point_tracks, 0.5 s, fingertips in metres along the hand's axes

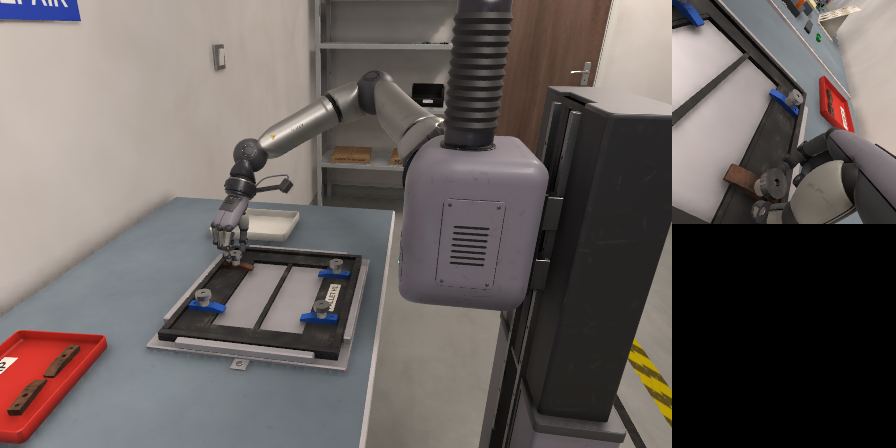R -204 58 916, 0 91 41, -41 37 -83, 20, tips 13 17 104, 13 62 105, 5 37 62, -9 34 56. Base. Camera 458, 0 -92 -40
0: (228.6, 196.1, 0.867)
1: (240.1, 247.5, 0.932)
2: (228.4, 255.9, 0.899)
3 thumb: (0.013, 0.017, 0.104)
4 index: (0.013, 0.062, 0.105)
5 middle: (0.005, 0.037, 0.062)
6 ring: (-0.009, 0.034, 0.056)
base: (0.000, 0.000, 0.000)

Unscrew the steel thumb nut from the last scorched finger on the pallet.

0: (228.8, 195.4, 0.866)
1: (241.3, 247.9, 0.928)
2: (226.4, 255.2, 0.898)
4 index: (0.013, 0.061, 0.105)
5 middle: (0.006, 0.037, 0.062)
